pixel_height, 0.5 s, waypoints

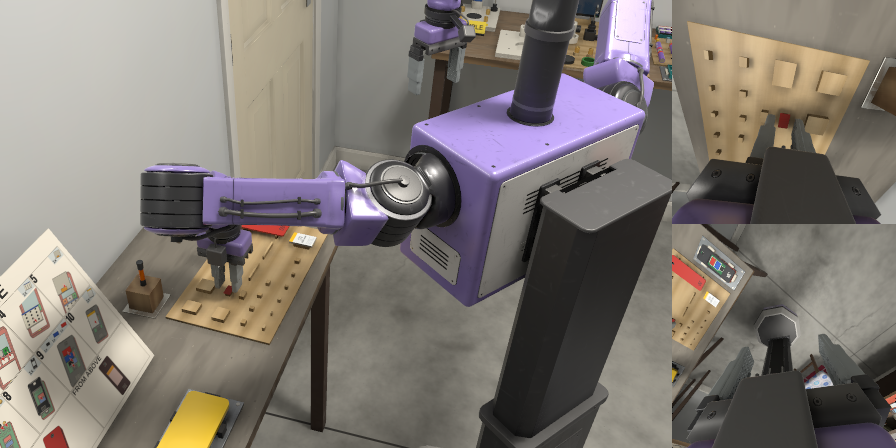R 214 605 1278, 0 100 0, 82 0 57, 94. L -191 924 1016, 0 100 0, -95 0 30, 26. Base. Camera 962, 2 61 80, 100 -3 0

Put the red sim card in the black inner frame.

R433080357 L228285025500501500500 B500500500
